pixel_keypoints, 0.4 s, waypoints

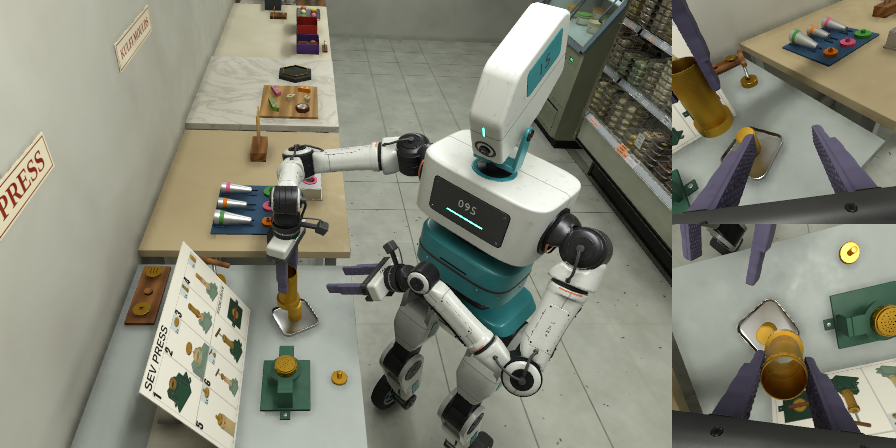R -122 144 1259, -5 76 64, -32 60 -73, 47. L 11 148 1331, -75 9 66, 53 -51 68, 70. Base. Camera 1103, 5 -77 -63

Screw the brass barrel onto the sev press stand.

R448586401450626406447655407 L539580500512567500494596500 B500500500
